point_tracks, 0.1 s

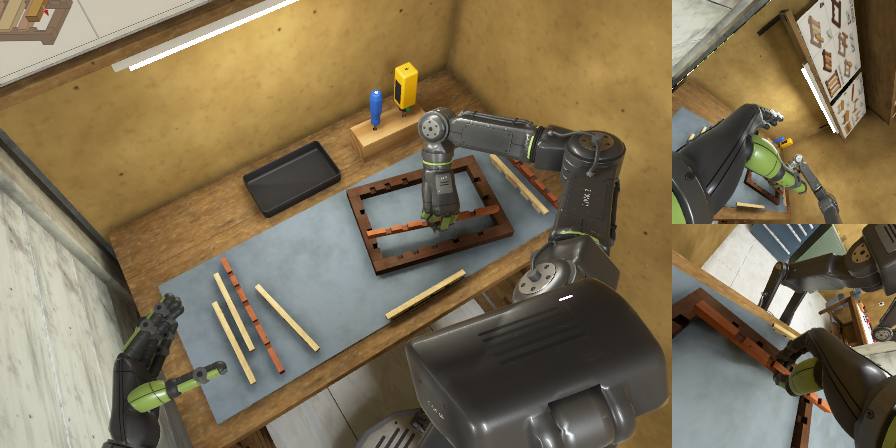R 223 -9 1150, -11 53 84, 25 83 -49, 7, tips 15 35 124, 23 58 125, 7 57 125, -10 42 56, -22 42 51. L -176 135 629, 74 -63 22, 64 58 -50, 96, tips 15 12 123, 21 -106 124, 4 -106 125, -13 -107 122, -28 -104 102. Base. Camera 1078, -6 -51 -86
0: (451.3, 187.1, 1.049)
1: (432.9, 213.9, 1.157)
2: (437.1, 223.9, 1.144)
3: (0.015, 0.035, 0.124)
4: (0.023, 0.058, 0.125)
5: (0.007, 0.057, 0.125)
6: (-0.010, 0.042, 0.056)
7: (-0.022, 0.042, 0.051)
10: (107.5, 404.1, 0.602)
11: (215.3, 368.5, 0.600)
12: (167.4, 302.9, 0.658)
13: (0.015, 0.012, 0.123)
14: (0.021, -0.106, 0.124)
15: (0.004, -0.106, 0.125)
16: (-0.013, -0.107, 0.122)
17: (-0.028, -0.104, 0.102)
base: (0.000, 0.000, 0.000)

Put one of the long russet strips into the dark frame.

0: (454.3, 187.9, 1.065)
1: (436.9, 216.6, 1.169)
2: (440.2, 223.8, 1.159)
3: (0.017, 0.051, 0.118)
4: (0.022, 0.050, 0.122)
5: (0.006, 0.048, 0.122)
6: (-0.011, 0.042, 0.057)
7: (-0.021, 0.041, 0.052)
10: (107.3, 404.2, 0.602)
11: (215.2, 368.6, 0.600)
12: (167.2, 302.9, 0.658)
